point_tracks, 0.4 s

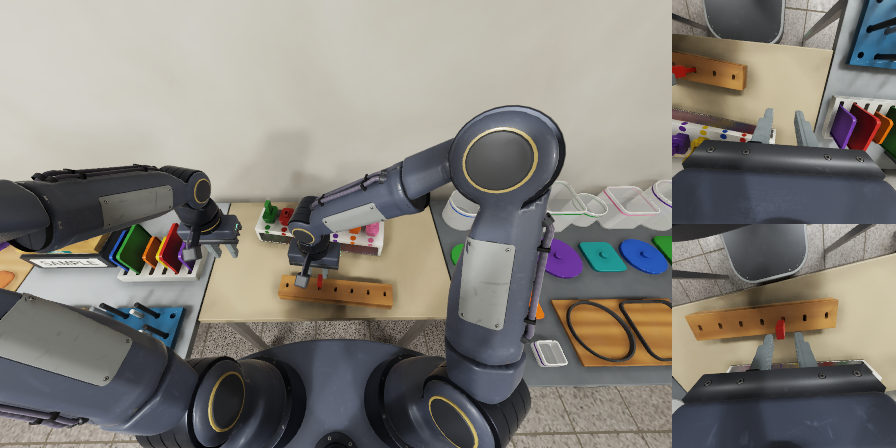R -48 123 664, -1 58 81, -99 -9 6, 30. L -265 68 631, -1 59 81, -100 1 -1, 30. Base. Camera 748, 0 -58 -81
0: (313.3, 247.4, 0.566)
1: (326.0, 272.4, 0.662)
2: (306.5, 270.4, 0.665)
10: (205.5, 221.9, 0.534)
11: (214.6, 251.4, 0.631)
12: (235.5, 251.2, 0.632)
base: (0.000, 0.000, 0.000)

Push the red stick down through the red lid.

0: (313.8, 248.9, 0.572)
1: (326.4, 273.7, 0.667)
2: (307.0, 271.8, 0.670)
10: (205.5, 222.0, 0.534)
11: (214.6, 251.4, 0.631)
12: (235.5, 251.2, 0.632)
